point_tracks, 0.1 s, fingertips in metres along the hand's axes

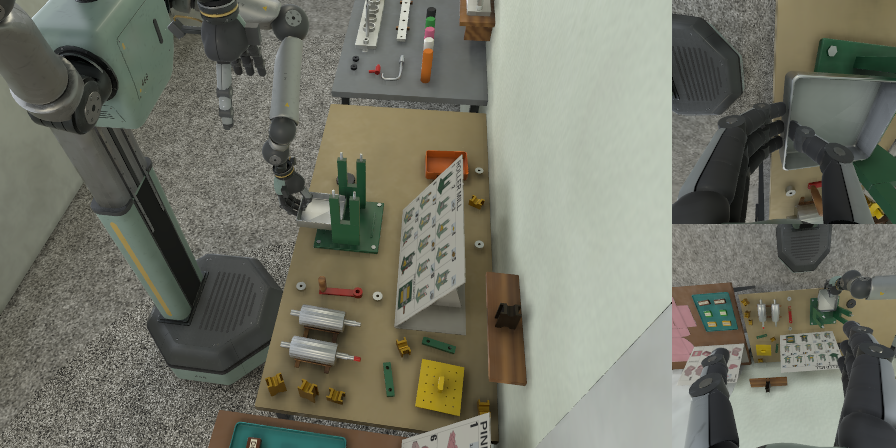R -173 -235 905, 4 62 78, 15 -78 61, 126, tips 0 -75 145, 23 74 147, 0 74 147, -23 74 147. L -114 -54 1584, 23 63 74, 96 -2 -28, 0, tips 0 10 144, 23 -6 146, 0 -6 146, -23 -6 146. Base. Camera 1277, -5 -62 -78
0: (223.5, 29.4, 0.811)
1: (226.5, 118.1, 0.861)
2: (248.5, 66.9, 0.950)
3 thumb: (0.000, -0.075, 0.145)
4 index: (0.023, 0.074, 0.147)
5 middle: (0.000, 0.074, 0.147)
6 ring: (-0.023, 0.074, 0.147)
10: (287.0, 178.8, 1.495)
11: (301.4, 205.5, 1.581)
12: (295.4, 205.7, 1.587)
13 thumb: (0.000, 0.010, 0.144)
14 index: (0.023, -0.006, 0.146)
15 middle: (0.000, -0.006, 0.146)
16 ring: (-0.023, -0.006, 0.146)
base: (0.000, 0.000, 0.000)

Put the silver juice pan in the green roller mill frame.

0: (223.2, 29.5, 0.811)
1: (226.2, 118.2, 0.861)
2: (248.2, 67.0, 0.950)
10: (303.3, 180.7, 1.490)
11: (316.2, 207.4, 1.577)
12: (310.1, 207.5, 1.582)
13 thumb: (0.000, -0.013, 0.131)
14 index: (0.023, 0.009, 0.139)
15 middle: (0.000, 0.009, 0.139)
16 ring: (-0.023, 0.007, 0.139)
